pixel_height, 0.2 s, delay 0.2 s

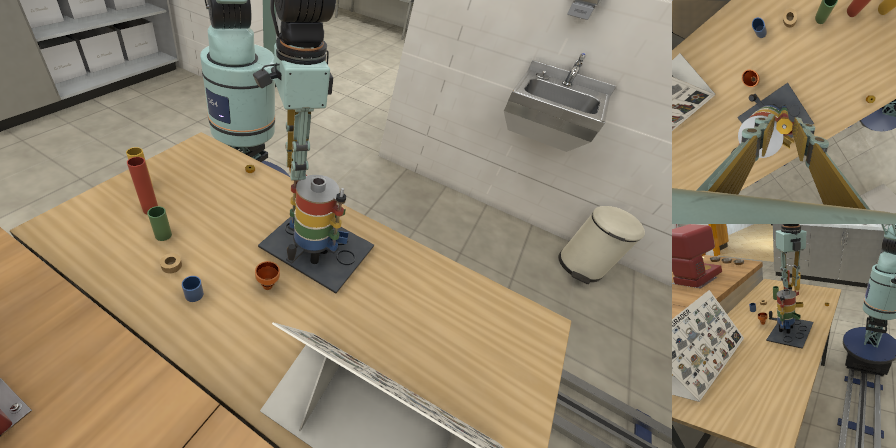R -32 506 698, 0 100 0, -27 0 96, 38. Base. Camera 774, 8 70 71, 99 -11 0

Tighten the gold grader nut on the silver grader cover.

R295163268500426500500 B500500500
